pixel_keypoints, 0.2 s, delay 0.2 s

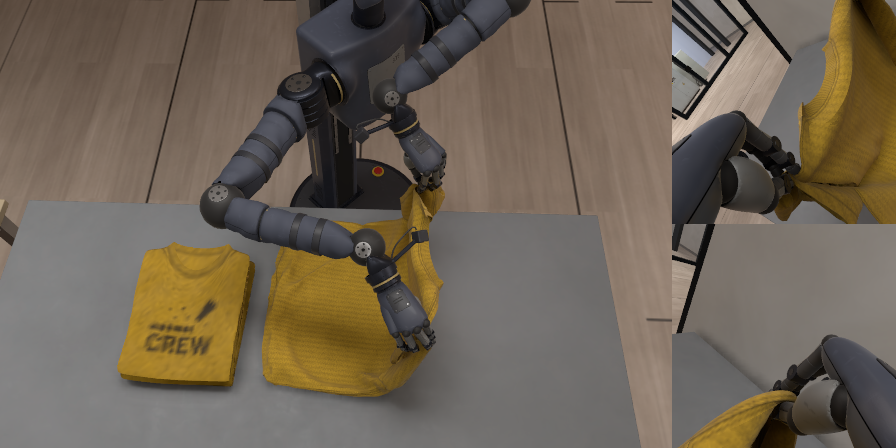R 180 228 1128, 41 71 58, 28 51 -81, 0, tips 16 39 125, 23 50 125, 8 49 126, -12 47 122, -28 49 109. L 194 -88 1299, 14 56 81, -63 -58 51, 0, tips 12 -44 122, 24 -52 126, 4 -56 125, -12 -49 122, -28 -50 109. Base. Camera 2179, -4 -48 -88

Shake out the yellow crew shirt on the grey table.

R565615500584666500588677500t504535483i496480491m497490494l500501500 L581389499579438499585445499t507474487i496517492m501507497r500499500l500500500 B500500501
